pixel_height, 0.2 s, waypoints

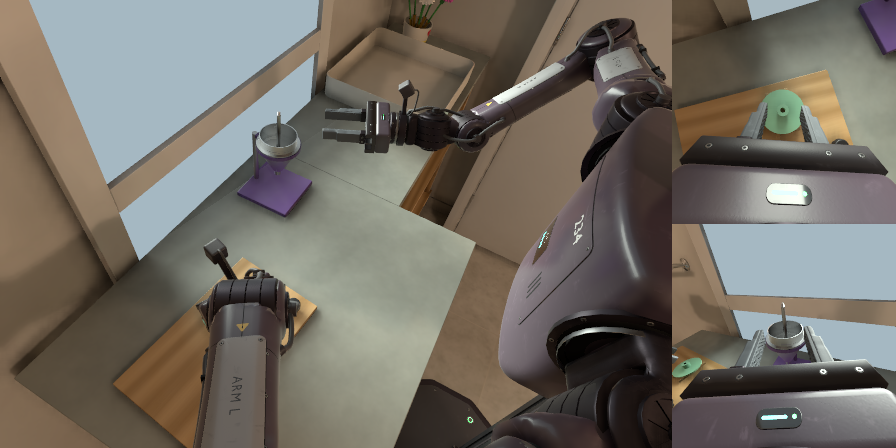R 51 539 704, -99 9 7, 7 0 100, 54. L -112 664 361, -35 81 47, 81 0 59, 45. Base. Camera 757, 9 77 63, 99 -12 0

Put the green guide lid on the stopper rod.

R329123218500500500500 L224302068500500500500 B500500500
